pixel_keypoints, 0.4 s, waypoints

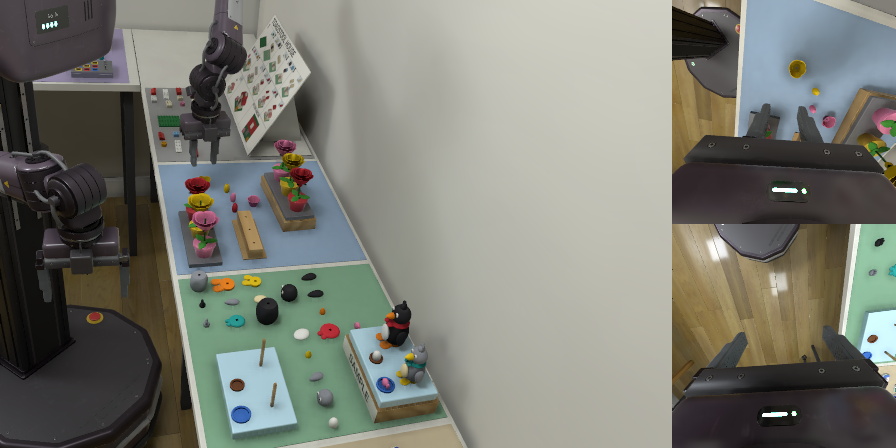R -423 113 1090, -16 79 59, 95 -3 30, 110. L -326 -159 1585, -17 79 59, 88 -15 45, 39. Base. Camera 975, 16 -79 -59

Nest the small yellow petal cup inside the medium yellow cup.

R247517500 L372356552380416548358419549 B500500500
